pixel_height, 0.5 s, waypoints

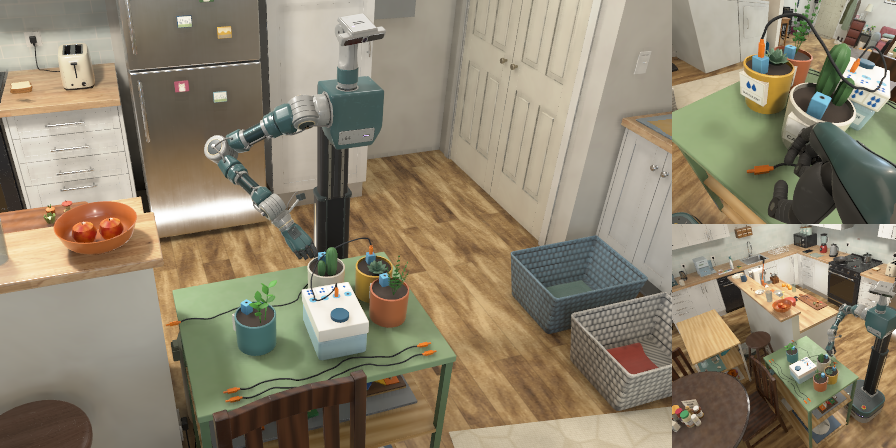R -57 1303 1852, 36 90 23, 54 0 -84, 11, tips 17 28 107, 17 66 108, 7 43 74, -10 40 66, -22 39 60. Base. Camera 1374, 1 54 84, 100 -2 0

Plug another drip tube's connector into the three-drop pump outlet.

R312257057500499501501t500500500i500501500m500500500r500500499l500499500 B500500500
